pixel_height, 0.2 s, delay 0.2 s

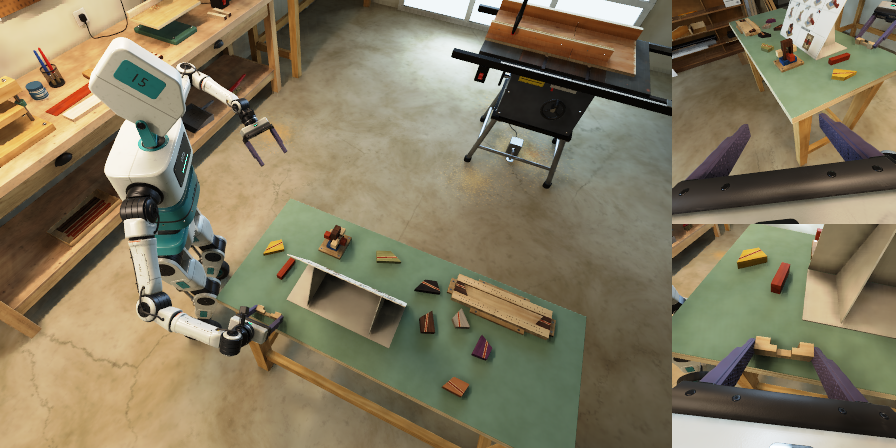R -211 1330 585, 28 69 67, 92 0 -38, 95. L -244 1190 1271, 55 59 -59, -73 0 -69, 118. Base. Camera 1349, 2 80 60, 100 -3 0

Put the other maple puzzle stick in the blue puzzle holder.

R263305066500505500490 B500500500
